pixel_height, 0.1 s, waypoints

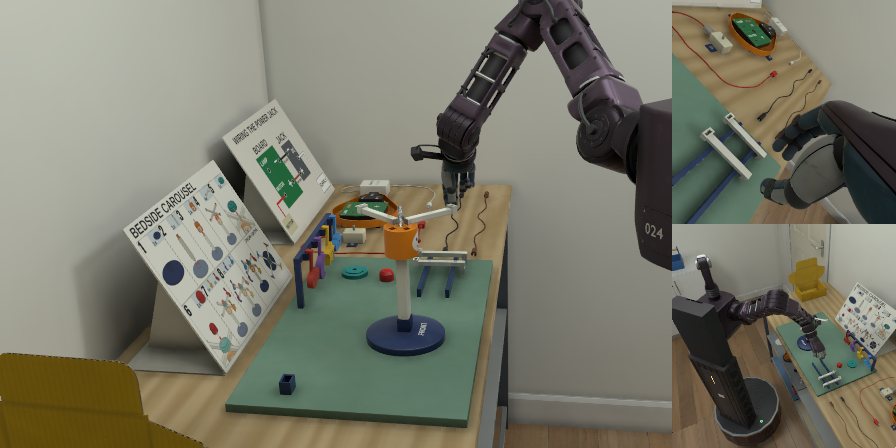R 188 550 1614, 0 100 0, 8 0 100, 27, tips 13 20 104, 20 59 105, 6 59 105, -8 34 55, -18 33 50. Base. Camera 730, -2 34 94, 100 7 0

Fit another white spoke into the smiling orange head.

R456230112501508500501t500500500i500500500m500500500r500500499l500500500 B500500500
